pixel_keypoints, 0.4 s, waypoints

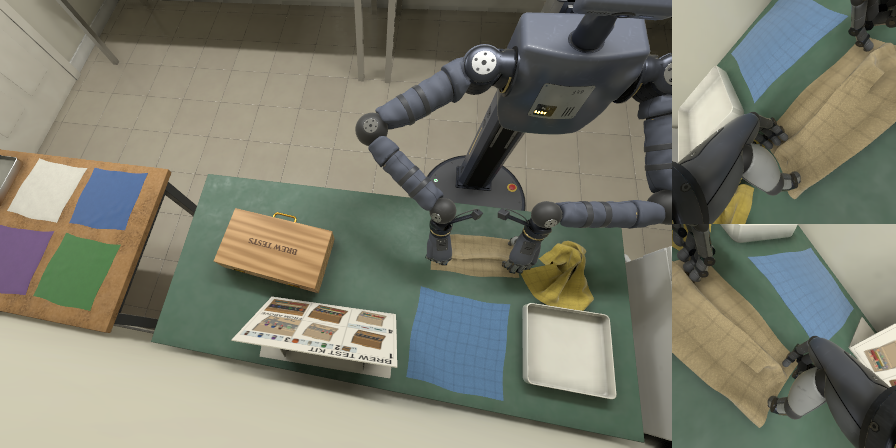R 343 90 1146, 7 13 99, 11 98 -14, 34, tips 15 13 124, 15 80 125, 6 44 75, -10 40 66, -21 39 60. L 565 97 1120, 16 13 98, 25 -96 8, 52, tips 15 -13 124, 21 -80 125, 4 -81 125, -13 -81 121, -28 -83 109. Base. Camera 1960, -10 -35 -93

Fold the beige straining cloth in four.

R618513498611534488613551473t500500500i500499500m500500500r500500500l500500500 L681514504667530502664558474t499500500i500500500m500500500r501501500l500500500 B500500500
